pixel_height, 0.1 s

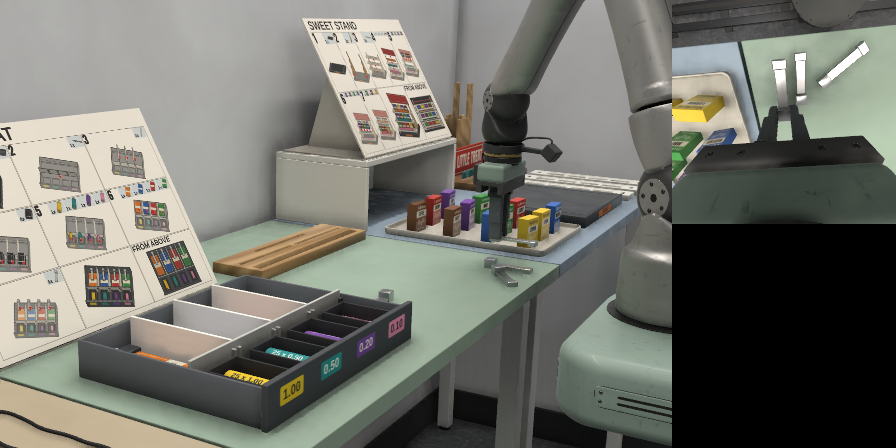R 286 357 1540, 0 100 1, -50 1 -86, 17. Base. Camera 415, 0 22 97, 100 -2 0

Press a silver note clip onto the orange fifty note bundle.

R483219084500500500483
